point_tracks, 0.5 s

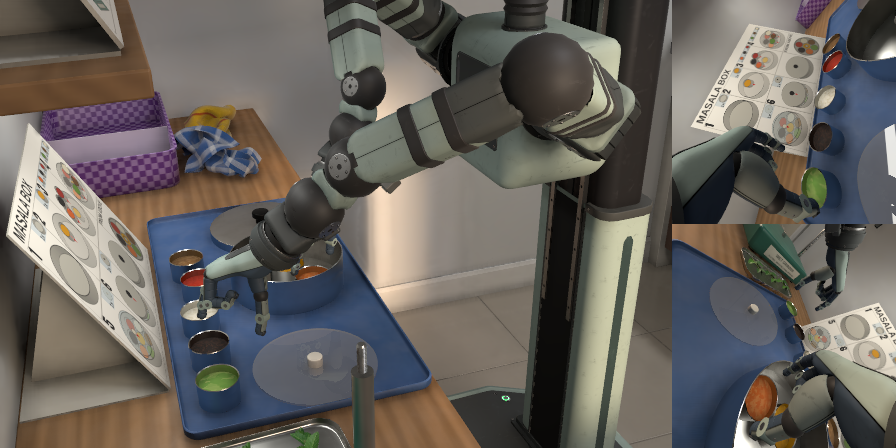R -36 53 1203, -3 86 51, -66 37 -65, 46, tips 12 -1 105, 13 79 105, 5 37 57, -9 34 51. L -134 121 990, -13 94 32, 94 22 -26, 47, tips 13 2 104, 13 -80 105, 5 -36 62, -8 -34 55. Base. Camera 655, -4 -89 -44
0: (313.0, 189.4, 1.141)
1: (325.9, 249.1, 1.224)
2: (296.7, 266.0, 1.181)
3: (0.012, -0.001, 0.105)
4: (0.013, 0.079, 0.105)
5: (0.005, 0.037, 0.057)
6: (-0.009, 0.034, 0.051)
10: (238.0, 230.1, 0.951)
11: (253.9, 324.5, 0.981)
12: (206.2, 311.3, 0.999)
13: (0.013, 0.002, 0.104)
14: (0.013, -0.080, 0.105)
15: (0.005, -0.036, 0.062)
16: (-0.008, -0.034, 0.055)
base: (0.000, 0.000, 0.000)

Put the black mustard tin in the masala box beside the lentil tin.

0: (281.8, 153.4, 1.195)
1: (289.1, 213.6, 1.279)
2: (263.3, 228.2, 1.229)
3: (0.012, -0.002, 0.105)
4: (0.013, 0.080, 0.105)
5: (0.005, 0.036, 0.062)
6: (-0.009, 0.034, 0.056)
10: (213.9, 216.8, 0.983)
11: (238.4, 306.8, 1.014)
12: (192.7, 297.9, 1.034)
13: (0.013, 0.001, 0.104)
15: (0.005, -0.037, 0.063)
16: (-0.008, -0.033, 0.056)
